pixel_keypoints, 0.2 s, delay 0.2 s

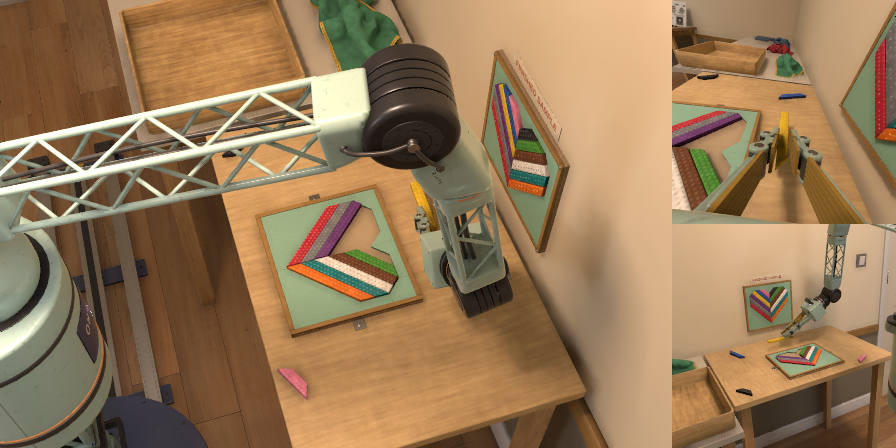R 190 -16 1793, -15 -36 92, 98 -20 8, 19. Camera 2343, -3 -58 -82

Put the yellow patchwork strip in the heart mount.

R553522494551490497560490494
